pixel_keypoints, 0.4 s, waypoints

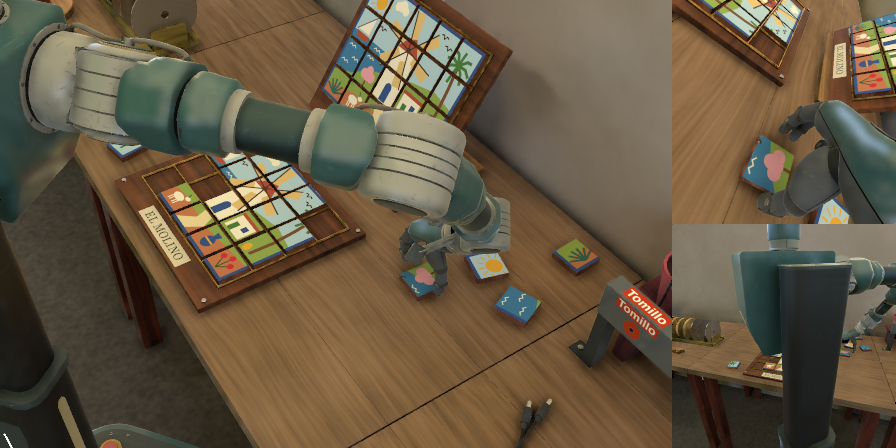R 145 76 1328, -1 69 72, -47 -64 61, 71, tips 15 4 125, 24 90 126, 6 90 126, -10 40 66, -21 39 59. Base. Camera 1848, 1 -71 -71

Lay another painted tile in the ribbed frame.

R591506513601609511570552513t500499500i500500500m500500500r500500500l500501499 B500500500
